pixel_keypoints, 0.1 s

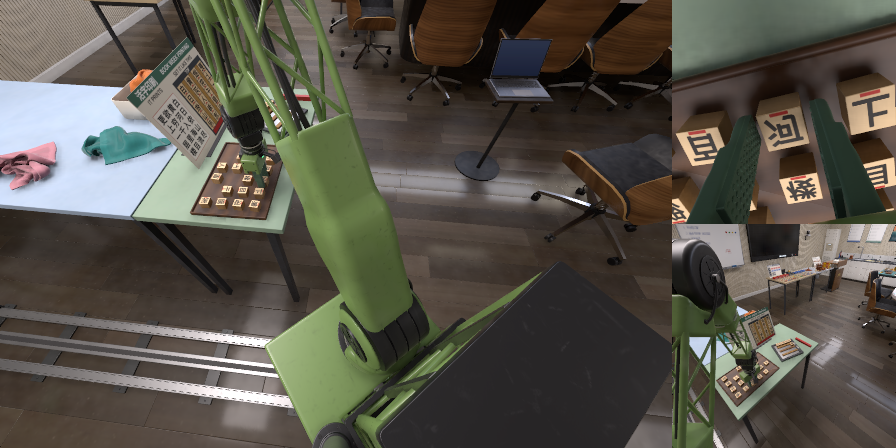R -248 -145 894, 0 57 82, -8 82 -57, 37. Base. Camera 669, 0 -57 -82

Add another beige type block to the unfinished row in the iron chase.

R418394500428430495426441506 B500500500
